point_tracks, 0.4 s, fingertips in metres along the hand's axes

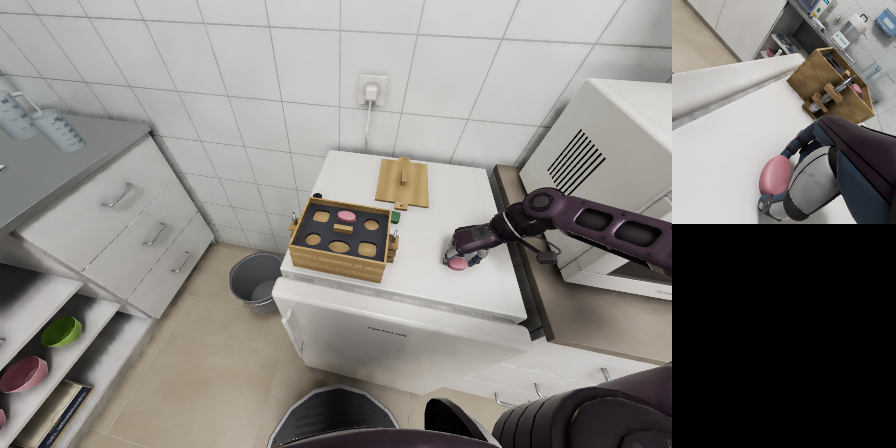R 288 91 573, 0 65 76, -100 -5 5, 27, tips 13 12 104, 13 66 106, 6 36 60, -8 34 54, -18 33 49. Base. Camera 513, 0 -64 -76
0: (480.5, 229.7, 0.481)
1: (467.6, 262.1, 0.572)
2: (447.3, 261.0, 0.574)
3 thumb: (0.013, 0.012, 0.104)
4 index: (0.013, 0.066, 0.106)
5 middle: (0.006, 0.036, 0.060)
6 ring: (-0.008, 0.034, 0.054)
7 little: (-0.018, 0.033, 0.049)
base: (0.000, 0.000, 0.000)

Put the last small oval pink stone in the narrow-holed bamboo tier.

0: (481.4, 216.1, 0.452)
1: (464.1, 252.5, 0.542)
2: (449.8, 251.6, 0.544)
3 thumb: (0.014, 0.025, 0.102)
4 index: (0.014, 0.054, 0.104)
5 middle: (0.006, 0.036, 0.056)
6 ring: (-0.008, 0.034, 0.051)
7 little: (-0.018, 0.033, 0.046)
